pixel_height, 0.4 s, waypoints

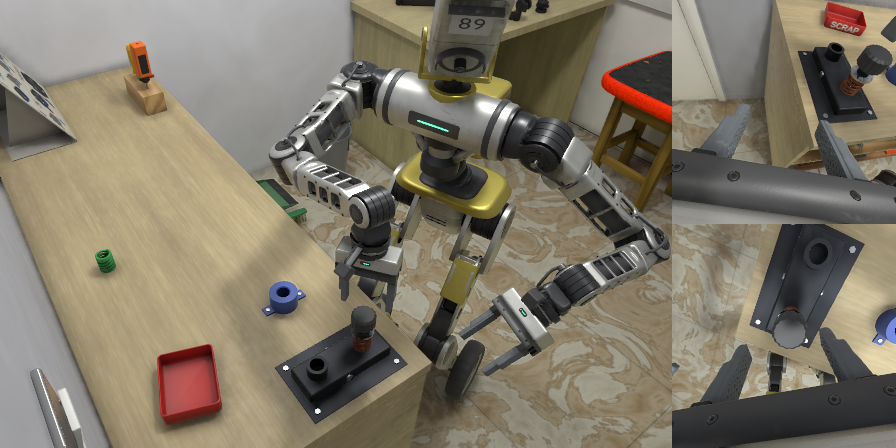R 69 776 659, 1 100 -8, -94 4 33, 75. L 269 825 580, -78 56 -27, -32 2 95, 72. Base. Camera 961, 1 67 74, 100 -1 0

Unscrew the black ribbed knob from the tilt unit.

R367301181510508500500 L473353126502503498500
